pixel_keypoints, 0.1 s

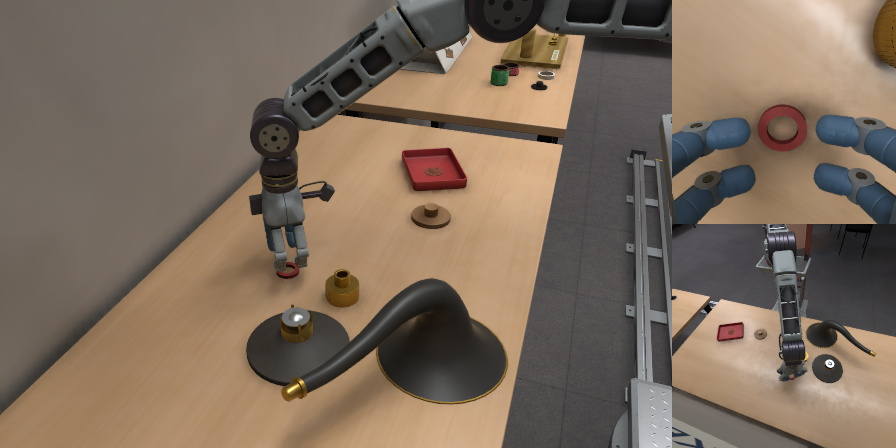R -88 60 1099, 3 84 54, 26 52 -81, 40, tips 18 -28 130, 18 28 130, -18 28 130, -18 -28 130. Camera 677, -2 -84 -54

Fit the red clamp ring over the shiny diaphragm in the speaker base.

R445471505447540507454571503t500500501i500500500m500500500r500500500
